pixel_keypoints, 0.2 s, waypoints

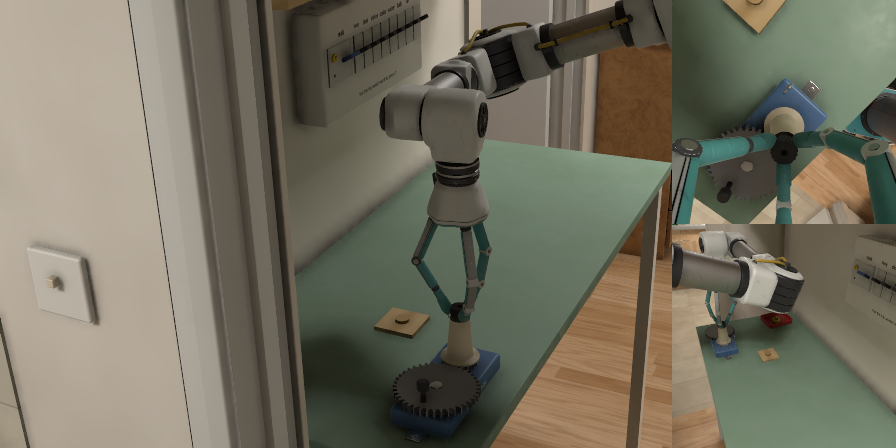R 179 122 1443, 6 91 42, 95 7 -30, 20, tips 0 -15 199, 14 8 199, -15 8 199. Base. Camera 844, -6 -91 -42

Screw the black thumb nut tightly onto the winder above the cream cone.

R621514500615620502628629498t499510497i483492494m518489492 B500500500
